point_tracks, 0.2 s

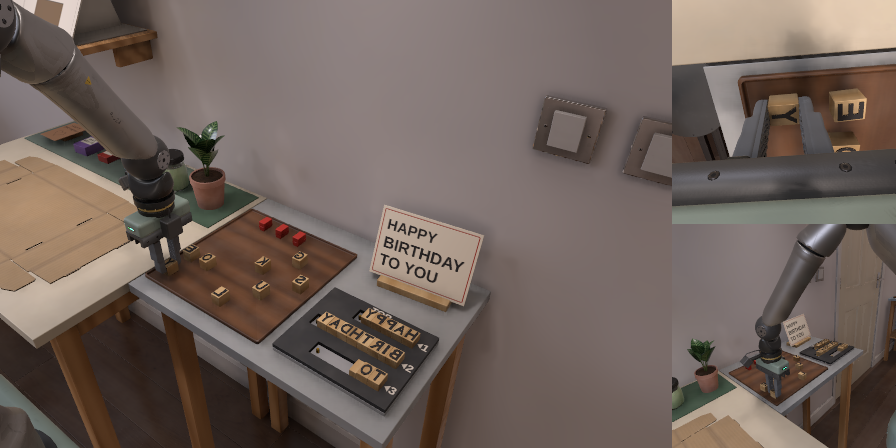R -323 72 992, -1 83 56, 58 -45 68, 25. Base. Camera 645, 2 -83 -56
0: (155.7, 207.6, 0.926)
1: (157.4, 266.5, 0.977)
2: (176.1, 254.9, 1.008)
base: (0.000, 0.000, 0.000)

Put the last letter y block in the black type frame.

0: (155.6, 207.3, 0.925)
1: (162.6, 262.9, 0.985)
2: (170.9, 257.7, 0.998)
